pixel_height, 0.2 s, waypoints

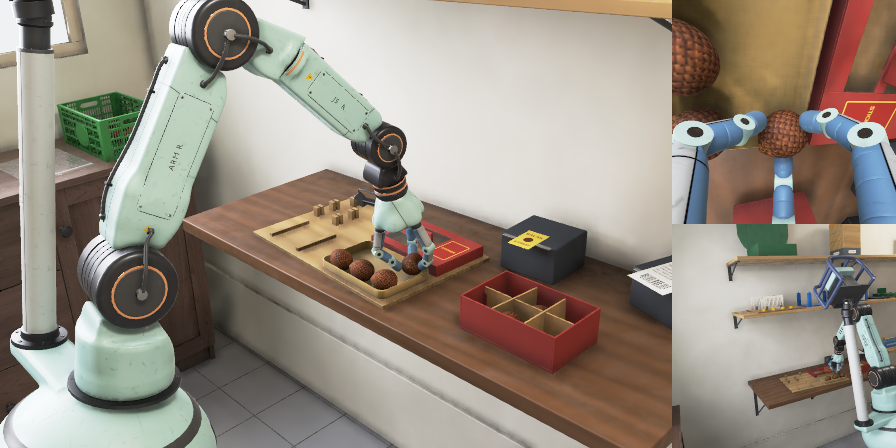R 106 625 1222, 22 97 14, 94 -24 24, 35, tips 0 -25 146, 21 12 146, -24 13 146. Base. Camera 675, -2 41 91, 100 5 0

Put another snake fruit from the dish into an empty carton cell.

R409252062500500500485t500504499i493497497m506497498
